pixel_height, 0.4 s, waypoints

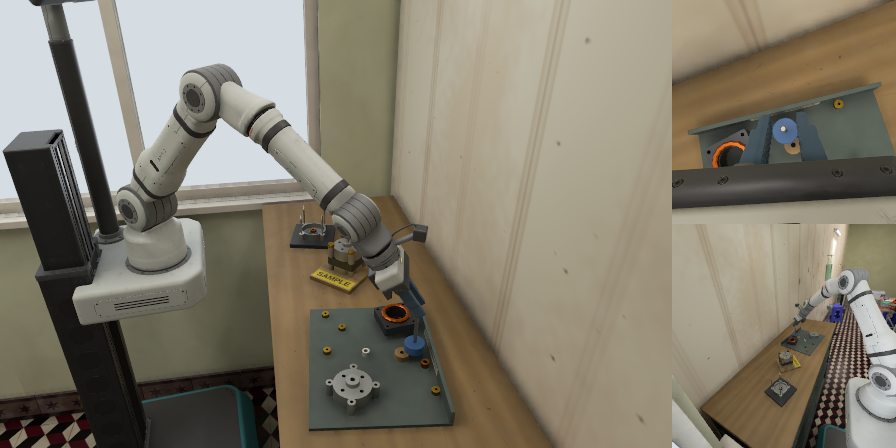R 157 598 765, 55 83 -7, -13 0 -99, 25. Camera 735, 0 48 88, 100 1 0

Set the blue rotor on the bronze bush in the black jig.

R414332066500500500500
